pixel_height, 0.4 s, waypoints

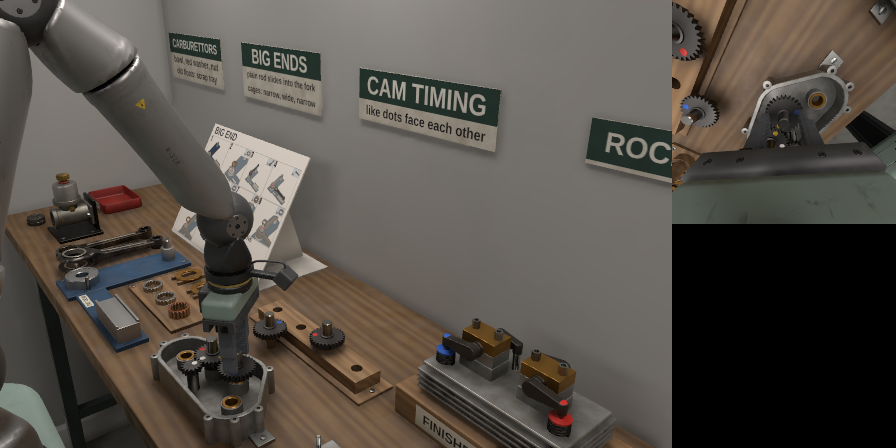R -155 521 758, 0 100 0, -19 0 -98, 40. Camera 597, 0 38 93, 100 1 0

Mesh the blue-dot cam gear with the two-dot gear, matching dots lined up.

R235344094499500500500
